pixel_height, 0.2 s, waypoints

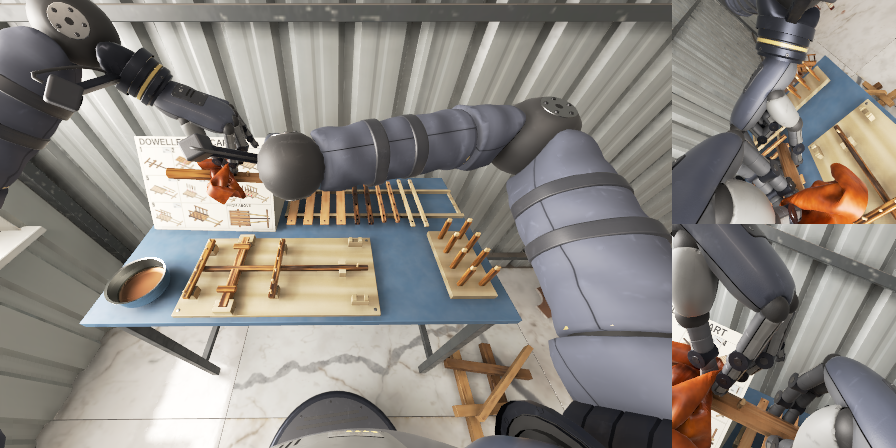R -128 261 379, -33 87 36, -1 -38 92, 12, tips 14 32 124, 24 58 125, 6 59 125, -10 43 56, -22 42 51. L -195 227 368, 2 99 15, -100 3 -6, 0, tips 15 -38 125, 22 -51 126, 5 -49 125, -12 -46 122, -28 -88 110. Base. Camera 580, 0 73 69, 100 0 0

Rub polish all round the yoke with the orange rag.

R270171330518499502489t503520494i499491496m500491496r500499500l500500500 L227158366496492498500t503470486i497519491m500508496r500500500l500499500 B500500500
